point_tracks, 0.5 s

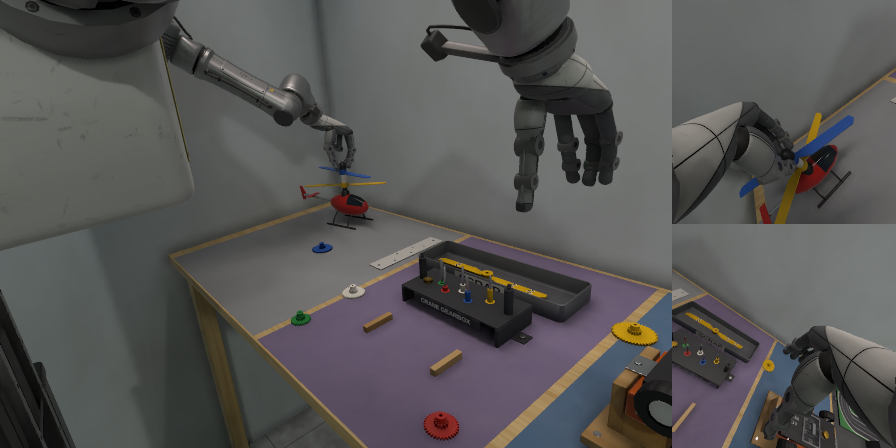R 243 -44 479, 12 93 34, 83 -28 49, 104, tips 9 -10 133, 25 112 135, 7 113 135, -11 113 131. L 15 -168 1186, 12 93 33, -83 28 -48, 14, tips 16 -35 134, 26 -66 135, 6 -66 135, -11 -45 60. Base. Camera 424, -12 -93 -34
0: (556.8, 72.0, 0.438)
1: (516.5, 198.0, 0.448)
2: (580.2, 172.0, 0.509)
3: (0.009, -0.010, 0.133)
4: (0.025, 0.112, 0.135)
5: (0.007, 0.113, 0.135)
6: (-0.011, 0.113, 0.131)
10: (335.4, 119.2, 1.146)
11: (335.4, 164.2, 1.178)
12: (345.6, 161.6, 1.194)
13: (0.016, -0.035, 0.134)
14: (0.026, -0.066, 0.135)
15: (0.006, -0.066, 0.135)
16: (-0.011, -0.045, 0.060)
base: (0.000, 0.000, 0.000)

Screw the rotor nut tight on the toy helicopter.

0: (556.9, 71.8, 0.438)
1: (516.5, 198.0, 0.448)
2: (580.2, 172.0, 0.508)
10: (335.7, 119.0, 1.146)
11: (339.3, 164.5, 1.165)
12: (342.2, 160.9, 1.206)
13: (0.015, -0.030, 0.134)
14: (0.026, -0.071, 0.135)
15: (0.006, -0.072, 0.135)
16: (-0.011, -0.043, 0.069)
